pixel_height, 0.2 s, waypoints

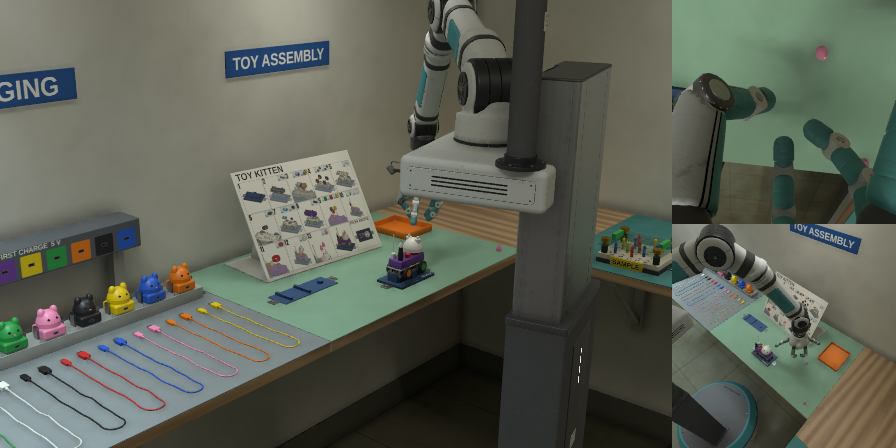R 238 695 2266, 0 100 -1, 100 0 5, 33, tips 0 -24 145, 112 -36 130, 14 20 146, -15 20 146, -112 -36 130. Base. Camera 811, 0 30 95, 100 0 0

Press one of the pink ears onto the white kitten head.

R419221083501473501497t500498501i501500499m501501501r499501501l499500499 B500500500
